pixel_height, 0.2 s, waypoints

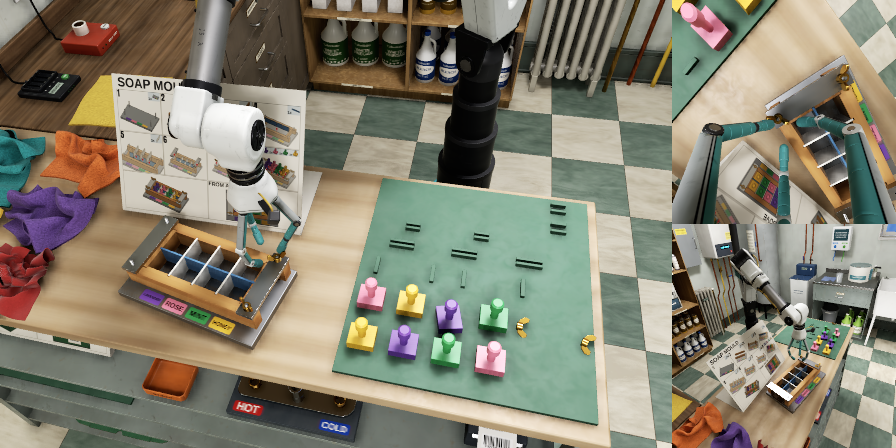R -184 827 637, 0 100 0, -100 0 -5, 41, tips 0 -23 198, 25 14 200, -25 14 200. Base. Camera 914, -5 76 64, 100 6 0

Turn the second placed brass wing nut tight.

R264260088500500500504t500494501i500500500m500500500
